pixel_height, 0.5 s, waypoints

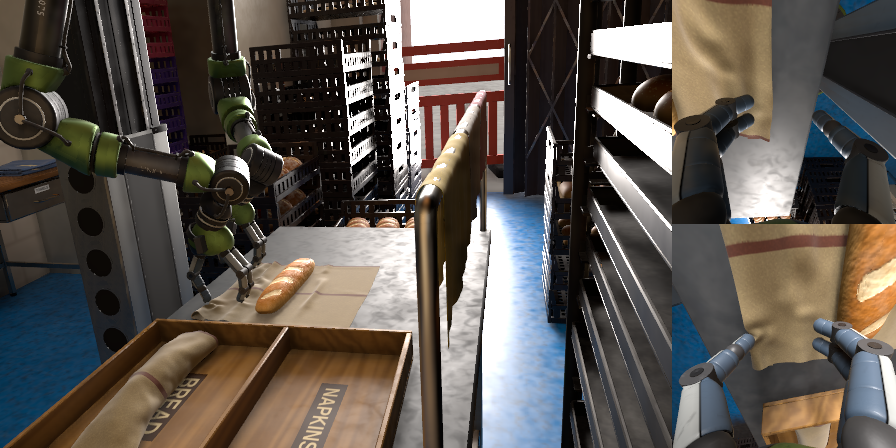R -257 438 1035, 11 99 -3, 95 -11 -28, 64, tips 0 -42 146, 12 40 147, -12 39 147. L -260 435 1228, -6 100 1, -95 -6 30, 64, tips 0 41 145, 12 -40 147, -12 -41 147. Base. Camera 470, -2 29 96, 100 8 0

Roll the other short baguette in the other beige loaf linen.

R219294029503500509499t500500500i500501500m500500500 L252258032498497494499t500500500i500501500m500500500 B500500500
